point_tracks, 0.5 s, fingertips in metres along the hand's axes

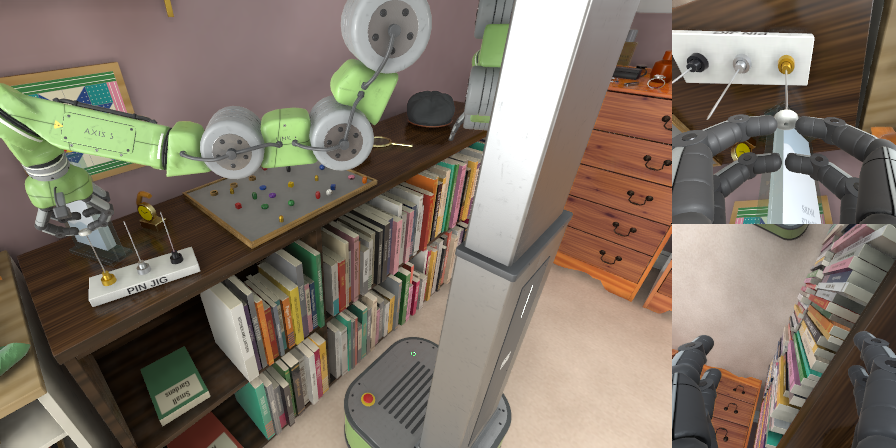R 481 -301 1270, 3 83 55, -93 -18 32, 126, tips 18 -74 147, 18 74 147, -18 74 147, -18 -74 147. L -500 2 725, -14 62 77, -87 29 -39, 14, tips 18 17 131, 18 -14 131, -18 -9 129, -18 9 129. Base. Camera 549, -3 -83 -55
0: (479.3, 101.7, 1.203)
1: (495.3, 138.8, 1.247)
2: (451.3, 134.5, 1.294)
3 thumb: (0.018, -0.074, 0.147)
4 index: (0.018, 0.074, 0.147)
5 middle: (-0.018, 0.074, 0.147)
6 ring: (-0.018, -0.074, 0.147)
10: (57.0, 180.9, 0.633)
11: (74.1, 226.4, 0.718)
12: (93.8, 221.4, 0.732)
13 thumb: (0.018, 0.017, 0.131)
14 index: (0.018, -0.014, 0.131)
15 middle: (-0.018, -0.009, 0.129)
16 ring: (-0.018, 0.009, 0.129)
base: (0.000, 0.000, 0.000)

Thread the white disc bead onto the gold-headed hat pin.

0: (479.4, 101.6, 1.203)
1: (495.3, 138.8, 1.246)
2: (451.3, 134.5, 1.293)
10: (62.6, 194.3, 0.642)
11: (82.8, 234.0, 0.734)
12: (94.0, 231.0, 0.741)
13 thumb: (0.018, 0.013, 0.129)
14 index: (0.018, -0.010, 0.129)
